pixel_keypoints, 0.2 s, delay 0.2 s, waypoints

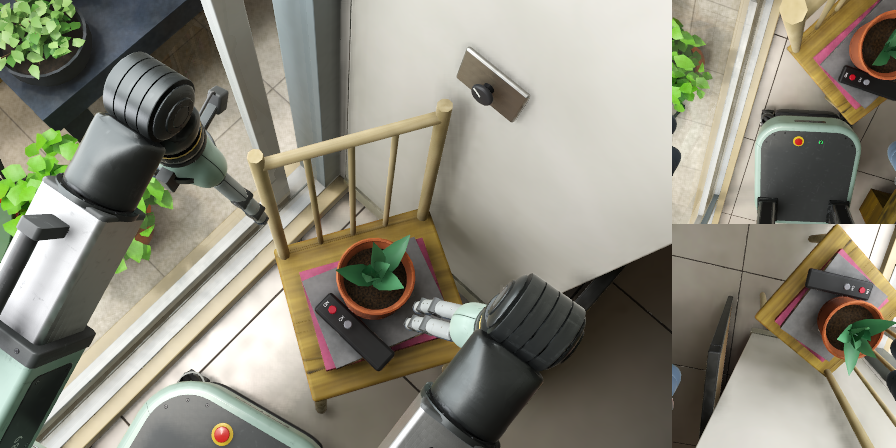R 162 145 724, 0 27 96, -88 -46 13, 126, tips 0 -75 146, 12 74 147, -12 74 147. L -161 -45 762, 0 27 96, 88 46 -13, 126, tips 0 75 145, 12 -74 147, -12 -74 147. Camera 1657, 0 -27 -96

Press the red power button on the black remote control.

R657666510 L351396511
